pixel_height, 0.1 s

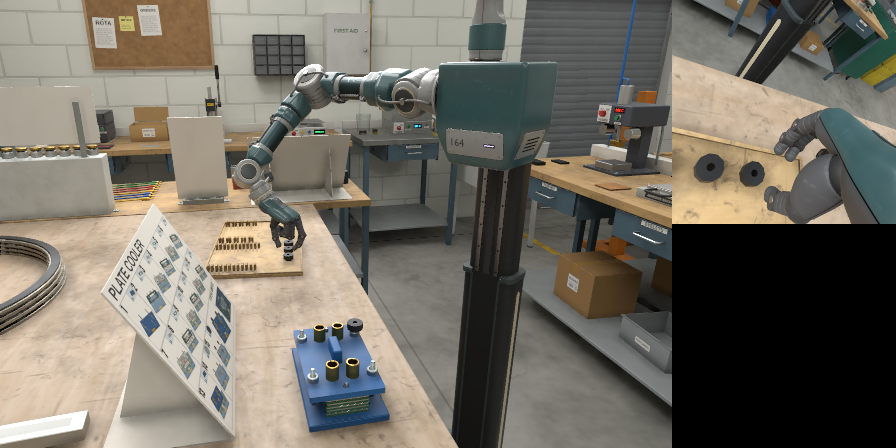R -138 480 1247, -1 100 -3, 96 0 -28, 35, tips 14 22 124, 24 72 125, 7 72 125, -9 40 66, -21 39 60. Base. Camera 545, 0 32 95, 100 0 0

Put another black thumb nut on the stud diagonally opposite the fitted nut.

R287242062501494501499t500501500i501499500m500501500r500500500l500500500 B500500500
